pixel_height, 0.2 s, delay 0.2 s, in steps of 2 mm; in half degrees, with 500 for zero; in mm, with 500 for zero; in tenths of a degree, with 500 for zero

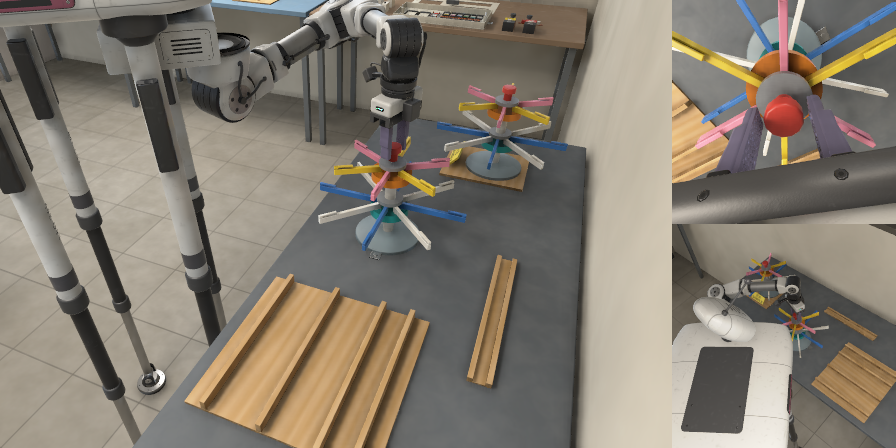R 116 510 917, 0 100 0, 65 0 76, 43. Base. Camera 1538, 0 61 79, 100 1 0

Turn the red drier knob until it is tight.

R393147514500402500500 B500500500
